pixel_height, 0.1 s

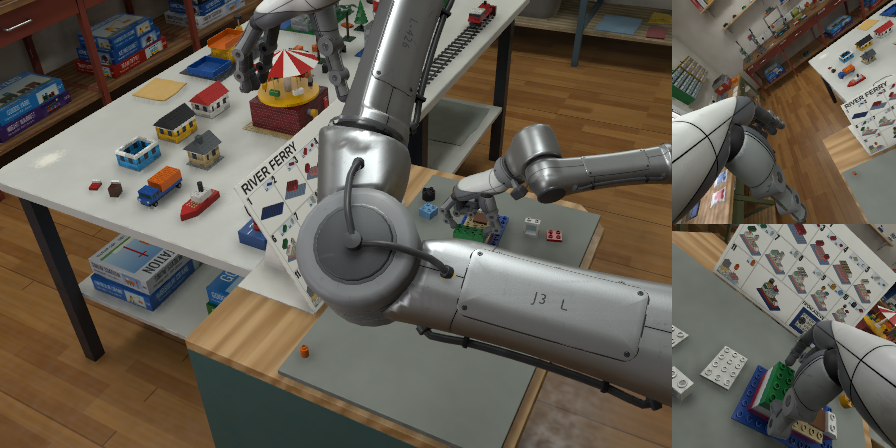R 220 868 1108, -1 100 -1, -89 0 45, 34, tips 14 16 125, 16 85 126, 7 48 73, -11 45 66. L -65 358 765, 0 100 0, 91 0 -42, 104, tips 9 10 133, 25 -112 135, 6 -113 135, -11 -113 131. Base. Camera 957, -4 60 80, 100 6 0

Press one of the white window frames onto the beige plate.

R469226096500500500501t500500500i500501500m500500506r500498505 L300081599 B500500500
